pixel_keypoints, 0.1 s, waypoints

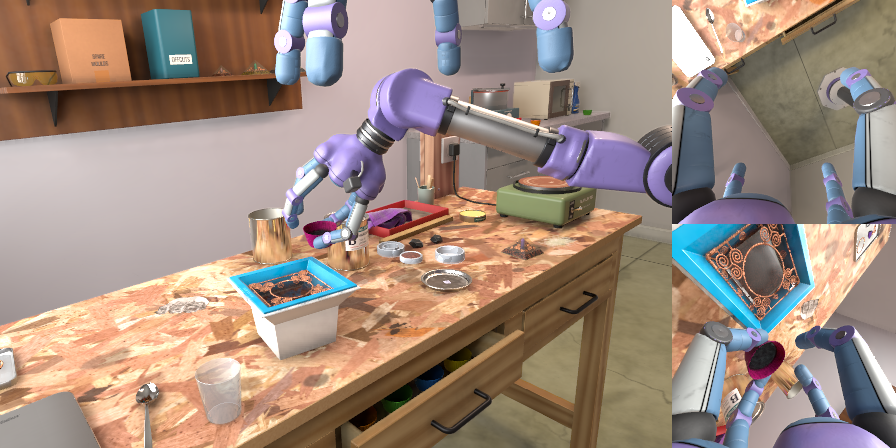R -48 -3 858, -58 71 41, -51 -70 50, 61, tips 0 -44 178, 35 0 175, 0 36 175, -44 2 178. L 51 -129 374, 5 95 30, 53 -28 80, 195, tips 0 110 179, 110 0 179, 0 -110 179, -110 0 179. Camera 421, -5 -95 -30

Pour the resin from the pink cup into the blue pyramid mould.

R487435439459538440433500415t500508498i497500500m500497500r512498497 L562079499
